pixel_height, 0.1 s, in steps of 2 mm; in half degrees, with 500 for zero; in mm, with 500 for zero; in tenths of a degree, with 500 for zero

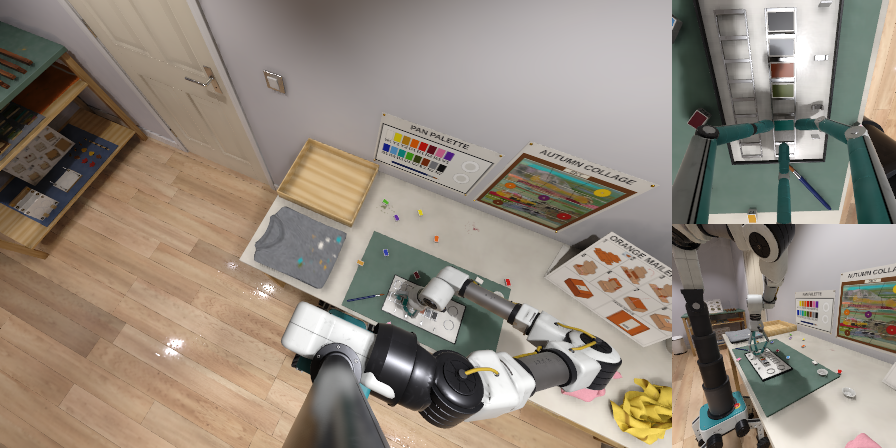R 270 1195 132, -12 99 5, -83 -7 -55, 32, tips 0 -23 200, 21 12 200, -18 10 199. Base. Camera 2039, 0 93 36, 100 0 0

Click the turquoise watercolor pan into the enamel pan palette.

R404301420500500500478t500513500i489493500m509495500 B500500500
